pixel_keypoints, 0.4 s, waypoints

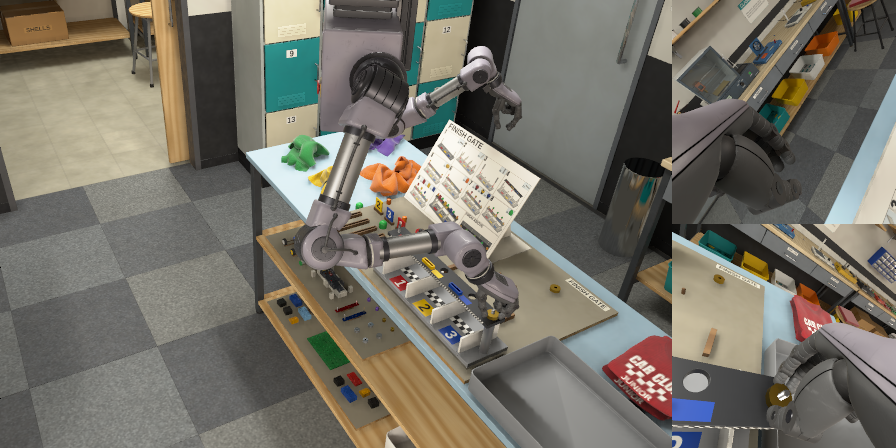R 373 209 1561, -5 82 57, 99 -1 11, 21, tips 14 29 124, 22 65 125, 5 65 124, -12 41 58, -27 39 53. L 521 -306 2036, -4 82 57, -100 -4 -2, 17, tips 15 -31 124, 22 -62 126, 5 -63 125, -11 -40 66, -27 -38 59. Base. Camera 1203, 4 -82 -57

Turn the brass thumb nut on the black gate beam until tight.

R664570501650625506660633494t503512497i499493498m500496499r500501499l500502498 L673298500659351500674352500t500500500i500500500m500500500r500500499l500500500 B500500500
